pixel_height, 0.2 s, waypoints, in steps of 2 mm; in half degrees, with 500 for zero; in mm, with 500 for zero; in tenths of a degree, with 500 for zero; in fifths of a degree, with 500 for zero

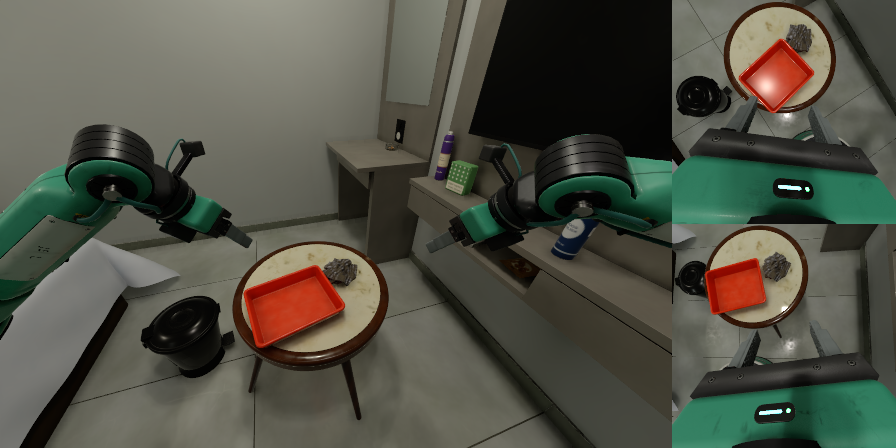R 220 256 354, -24 81 54, 91 -1 42, 74. L -214 253 366, 22 83 51, 91 2 -42, 76. Base. Head 0 32. Camera 1183, 0 53 85, 100 0 0

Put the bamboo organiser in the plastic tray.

R448239463500500500500 L227235464500500500500 B469541432
